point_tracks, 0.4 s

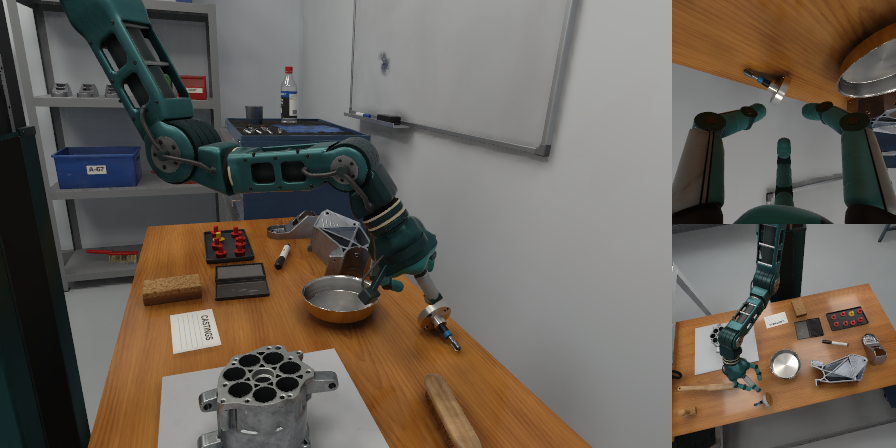R 134 95 699, 36 57 74, -42 -61 68, 50, tips 0 -33 152, 29 17 153, -29 17 153. Base. Camera 427, 3 -95 -31
0: (398.5, 241.3, 0.611)
1: (429.1, 296.6, 0.676)
2: (405.6, 266.8, 0.723)
3: (0.000, -0.033, 0.152)
4: (0.029, 0.017, 0.153)
5: (-0.029, 0.017, 0.153)
base: (0.000, 0.000, 0.000)

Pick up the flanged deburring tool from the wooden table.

0: (401.1, 248.6, 0.624)
1: (428.3, 298.6, 0.693)
2: (411.0, 275.9, 0.730)
3: (0.000, -0.029, 0.151)
4: (0.023, 0.013, 0.151)
5: (-0.023, 0.013, 0.151)
